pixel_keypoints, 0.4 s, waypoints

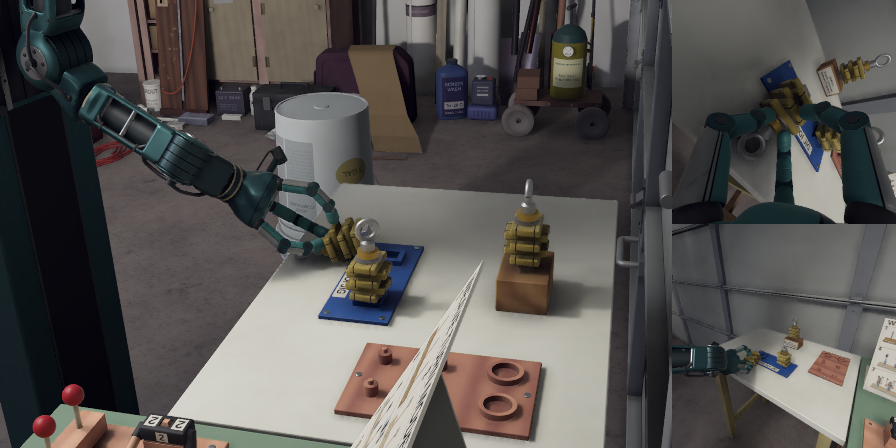R -21 13 1424, 88 47 1, 3 -2 -100, 30, tips 0 -21 151, 25 15 150, -18 10 150. Base. Camera 647, -5 -91 -42

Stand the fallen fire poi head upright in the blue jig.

R418453498486506493486506504t500507498i493496498m507496498 B500500500
